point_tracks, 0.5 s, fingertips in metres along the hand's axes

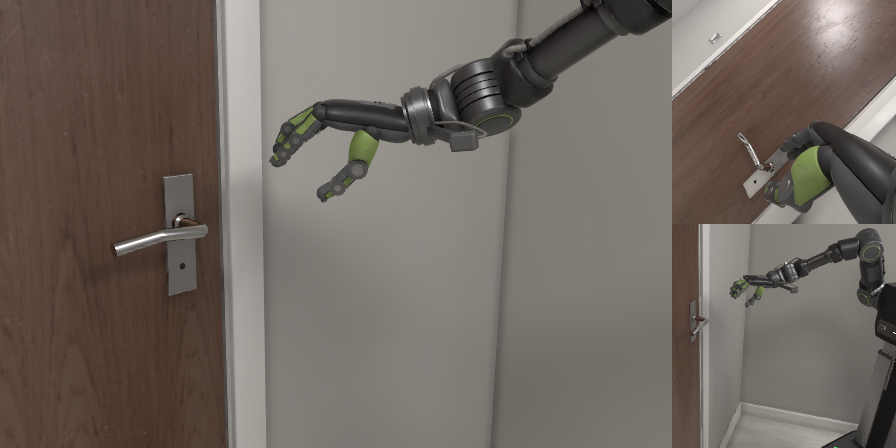R -34 -57 812, -59 76 26, -80 -60 -6, 46, tips 16 21 113, 25 84 114, 6 83 114, -11 83 111, -28 83 97. Camera 1222, 1 -97 -23
0: (369.2, 85.2, 0.780)
1: (328.5, 189.9, 0.814)
2: (281.1, 154.3, 0.810)
3 thumb: (0.016, 0.021, 0.113)
4 index: (0.025, 0.084, 0.114)
5 middle: (0.006, 0.083, 0.114)
6 ring: (-0.011, 0.083, 0.111)
7 little: (-0.028, 0.083, 0.097)

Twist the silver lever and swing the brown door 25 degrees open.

0: (284.6, 147.8, 0.757)
1: (218.7, 236.0, 0.793)
2: (181.2, 186.0, 0.787)
3 thumb: (0.016, 0.018, 0.113)
4 index: (0.025, 0.082, 0.114)
5 middle: (0.006, 0.082, 0.114)
6 ring: (-0.011, 0.084, 0.111)
